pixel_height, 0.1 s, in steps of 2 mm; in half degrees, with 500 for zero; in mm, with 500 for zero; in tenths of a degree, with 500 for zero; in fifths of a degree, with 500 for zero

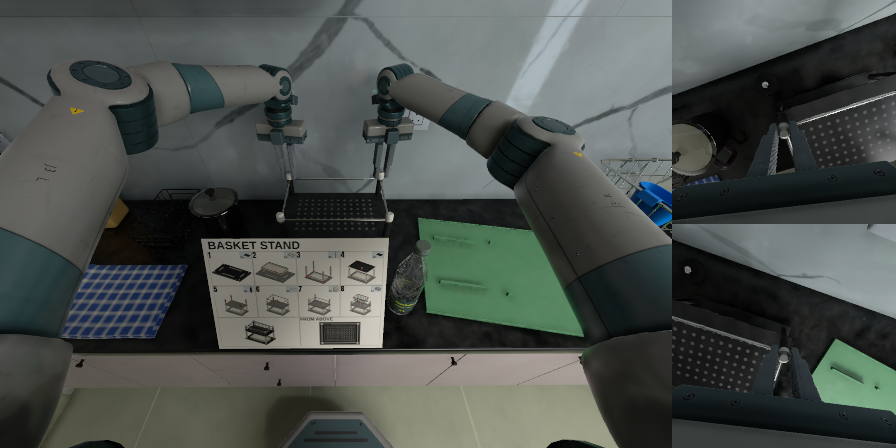R 142 443 646, 0 100 0, 98 0 17, 20. L -148 444 643, 0 100 0, 98 0 -17, 20. Base. Head 0 46. Camera 1529, 0 72 69, 100 0 0

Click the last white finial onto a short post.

R380173541500500500481 L288174541500500500480 B500500500 E499500
